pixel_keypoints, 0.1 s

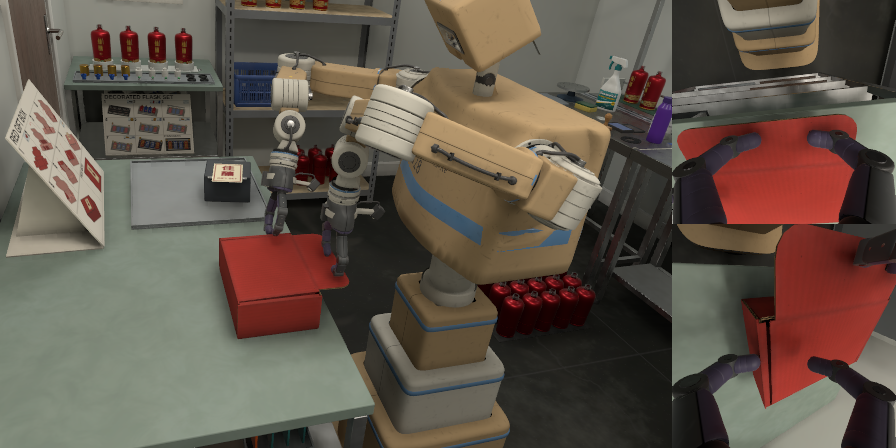R -136 26 1190, -15 99 -5, 32 0 -95, 49, tips 0 -33 130, 0 32 131. L -11 81 1127, -16 88 45, 25 48 -84, 47, tips 0 32 130, 0 -32 131. Base. Camera 685, 10 -88 -47

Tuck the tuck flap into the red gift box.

R434427498423511483432507490t500502500i500500500 L503480500498573498490544502t500500500i500500500
